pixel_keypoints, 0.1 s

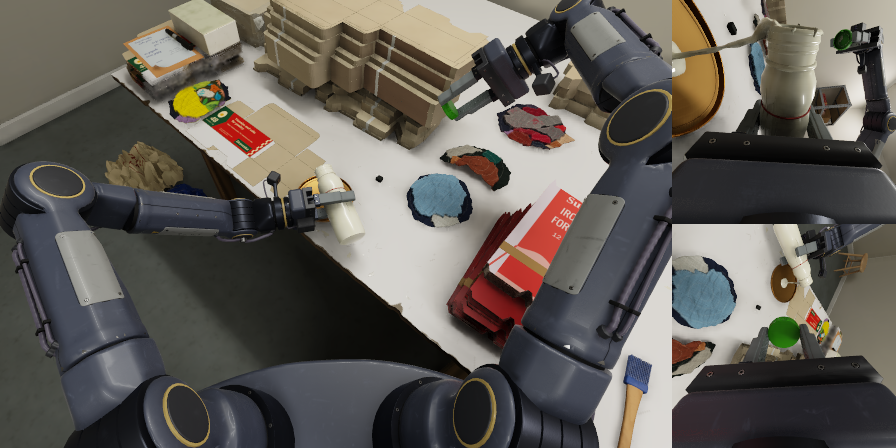R 224 -227 698, -71 40 58, -71 -37 -60, 43. L 24 -44 769, 98 -16 15, 8 -36 -93, 56. Camera 1462, 0 -54 -84

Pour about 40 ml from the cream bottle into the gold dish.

R676262500622335497607310502 L454480500512457504508477496
